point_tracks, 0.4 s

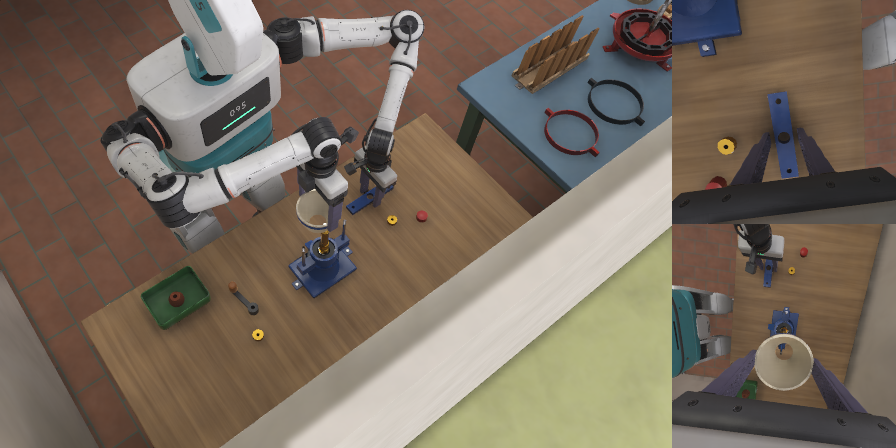R -39 -35 1386, -5 49 87, 60 71 -37, 97. L 101 -83 1813, -5 49 87, -61 -70 36, 49. Base. Camera 1546, 4 -49 -87
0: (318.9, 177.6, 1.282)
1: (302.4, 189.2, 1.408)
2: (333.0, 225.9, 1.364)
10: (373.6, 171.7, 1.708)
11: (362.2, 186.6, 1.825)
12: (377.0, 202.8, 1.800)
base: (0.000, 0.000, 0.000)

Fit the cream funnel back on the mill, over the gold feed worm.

0: (326.2, 184.5, 1.342)
1: (311.2, 196.5, 1.466)
2: (338.2, 228.8, 1.426)
10: (373.7, 171.7, 1.708)
11: (362.2, 186.6, 1.825)
12: (377.0, 202.8, 1.800)
